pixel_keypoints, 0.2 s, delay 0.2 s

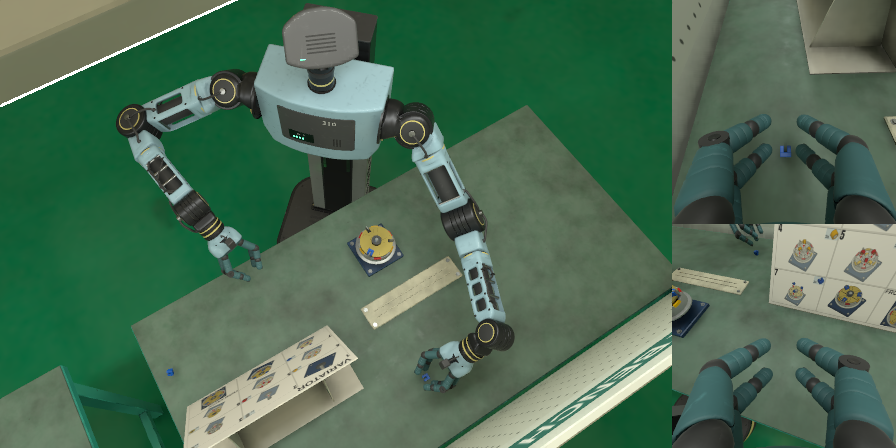R -224 119 1391, 57 72 39, -67 69 -28, 26, tips 19 -21 131, 19 21 131, -19 21 131, -19 -21 131. L 231 385 1351, -61 58 53, -46 -81 36, 25, tips 18 21 131, 19 -21 131, -19 -21 131, -19 21 131. Base. Camera 1463, -2 -39 -92

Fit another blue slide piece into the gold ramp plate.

R363523501397569497384583499t500501500i500500500m500500500r500500500 L625693501584711502595740500t500499500i500499500m500501500r500499500 B500500500
